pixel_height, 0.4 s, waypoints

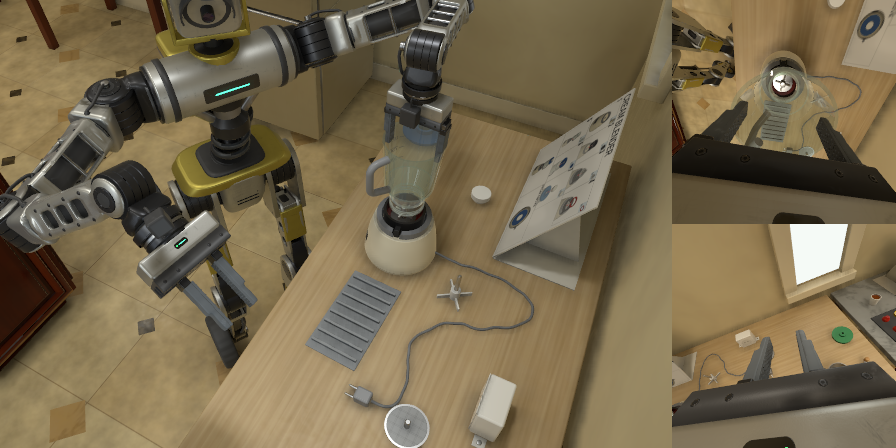R -138 603 359, 67 51 -55, -63 0 -77, 34. L 141 715 789, 0 100 0, 84 0 -54, 96. Base. Camera 1047, -1 77 64, 100 1 0

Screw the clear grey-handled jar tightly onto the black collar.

R234308444 L411152309500500500514 B500500500
